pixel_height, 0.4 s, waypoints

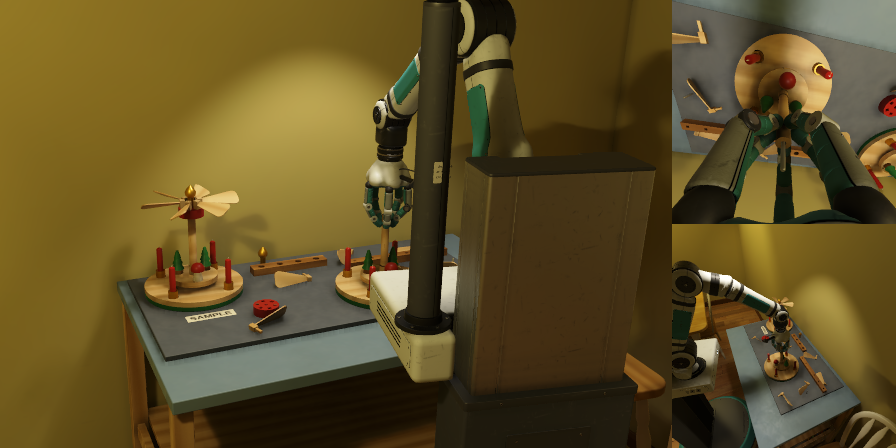R 129 580 1714, -2 100 2, -95 -2 33, 17, tips 0 -15 146, 14 -5 147, 9 13 147, -11 15 147, -17 -5 146. Base. Camera 772, 1 33 95, 100 -2 0

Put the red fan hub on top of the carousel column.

R384203233500499500529t500483500i517495499m510513499r491512499l483494500 B500500500
